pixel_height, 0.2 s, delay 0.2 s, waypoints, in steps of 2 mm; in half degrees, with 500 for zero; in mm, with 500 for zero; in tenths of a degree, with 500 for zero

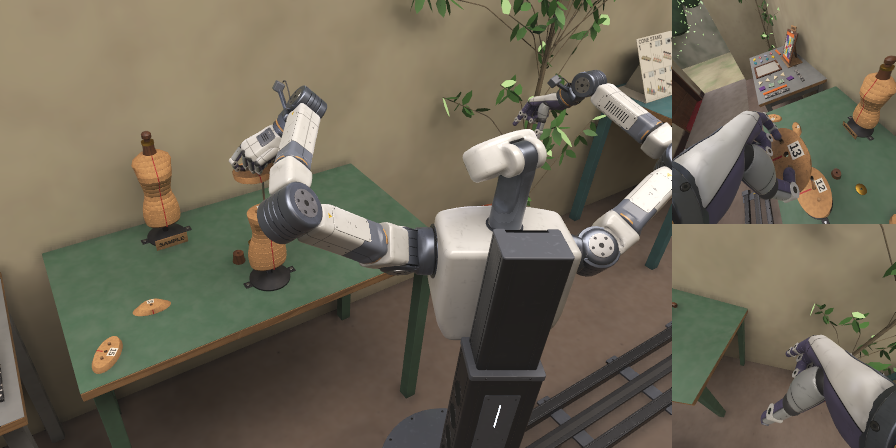R 581 768 1541, -35 93 -11, -34 -1 94, 64, tips 15 -7 125, 15 101 125, 6 44 74, -10 40 66, -21 39 60. L -196 714 1209, -21 93 31, 85 1 52, 30, tips 16 -16 108, 16 -78 109, 6 -45 63, -10 -42 56, -22 -42 51. Base. Camera 1889, 1 59 81, 100 -1 0

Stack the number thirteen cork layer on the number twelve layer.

R525128561500500501501i500500500m500500500r500500500l500500500 L261166577501502498485t500495499i500504500m500501501r499500501l501500500 B500500500
